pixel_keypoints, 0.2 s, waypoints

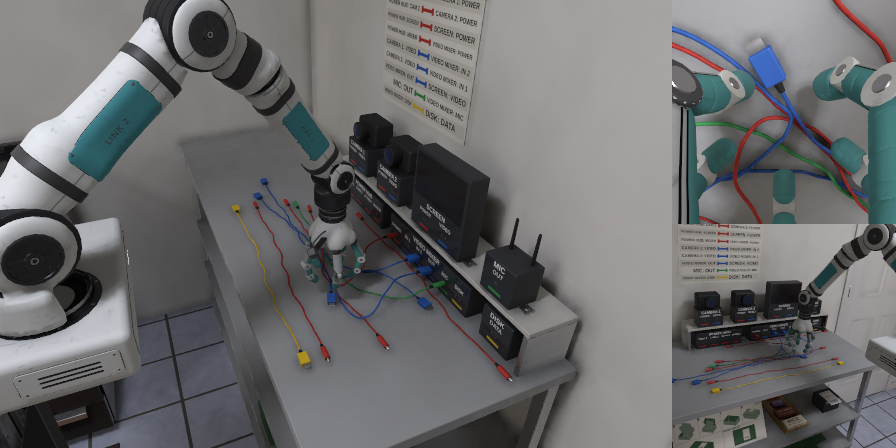R -10 107 1122, -1 83 56, -22 -55 81, 72, tips 0 -44 147, 41 -14 147, 26 35 147, -26 36 147, -42 -13 147. Base. Camera 755, 0 -85 -53

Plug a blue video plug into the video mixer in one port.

R494506499496592492492553500t500500500i500500500m500500500r500500500l500500500 B500500500
